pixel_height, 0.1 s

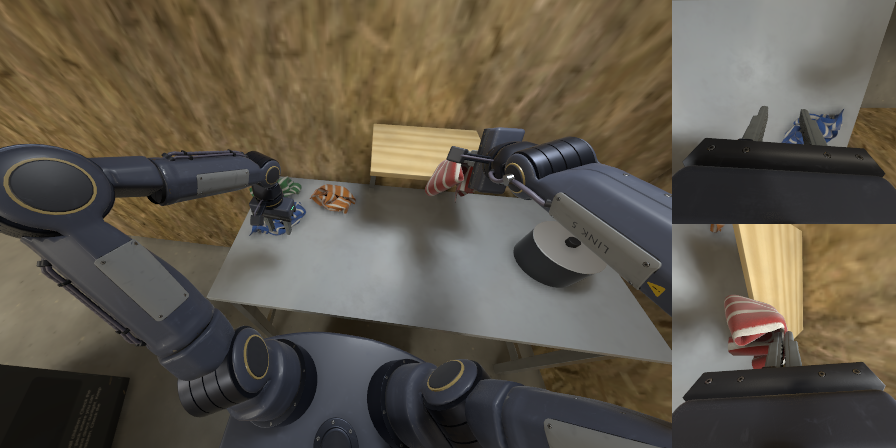R 304 306 428, 12 52 85, 7 -85 52, 3. L -171 548 410, 0 100 0, -97 0 23, 45. Base. Head 8 52. Camera 730, 0 79 61, 100 0 0

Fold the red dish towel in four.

R471156425500500500497 L279228182500500500500 B500500500 E499500
